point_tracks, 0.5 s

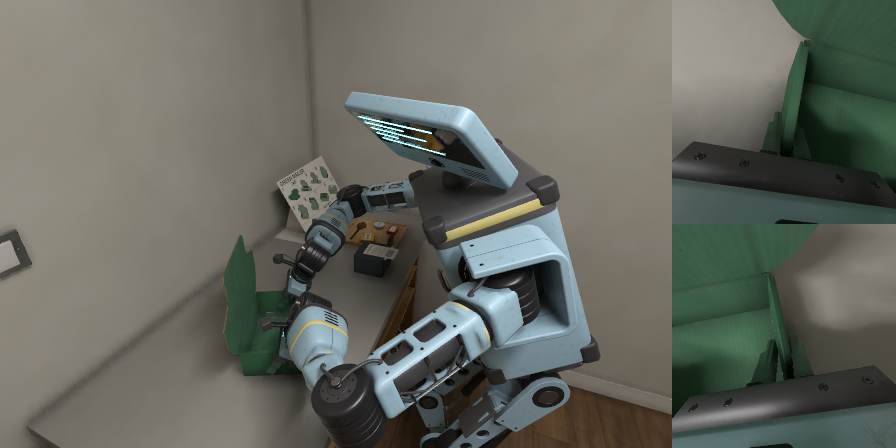R -171 242 1132, -53 72 45, -3 -54 84, 19. L -162 362 919, -52 78 36, -3 -43 90, 9. Base. Camera 754, -2 -90 -44
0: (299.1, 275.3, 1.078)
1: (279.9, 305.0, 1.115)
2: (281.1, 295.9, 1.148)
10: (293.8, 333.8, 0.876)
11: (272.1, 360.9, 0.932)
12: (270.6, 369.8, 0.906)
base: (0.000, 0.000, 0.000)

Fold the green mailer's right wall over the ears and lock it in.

0: (298.2, 278.2, 1.072)
1: (279.6, 305.6, 1.120)
2: (280.6, 296.3, 1.149)
10: (294.1, 338.0, 0.879)
11: (272.3, 365.9, 0.931)
12: (271.1, 372.2, 0.913)
